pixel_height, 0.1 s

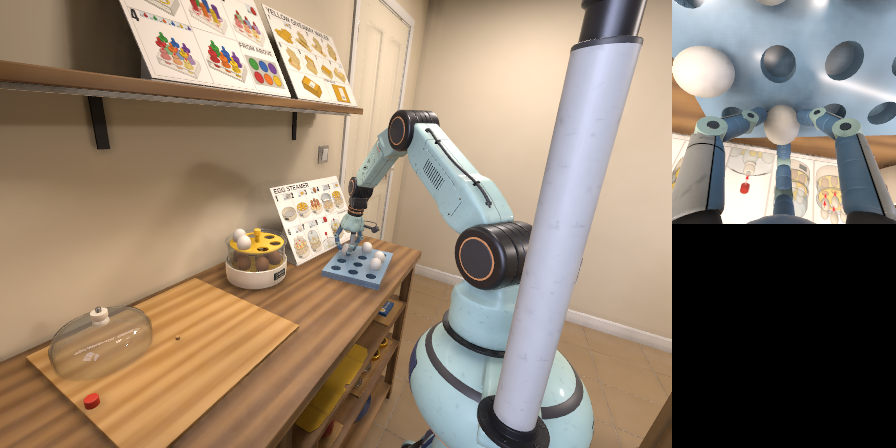R 84 491 1093, -10 99 7, -79 -4 -61, 39, tips 0 -30 147, 21 13 147, -24 13 146. Base. Camera 540, 3 34 94, 100 -8 0

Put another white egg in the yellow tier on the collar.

R346248050500500500483t500507498i493496497m508496497 B500500500
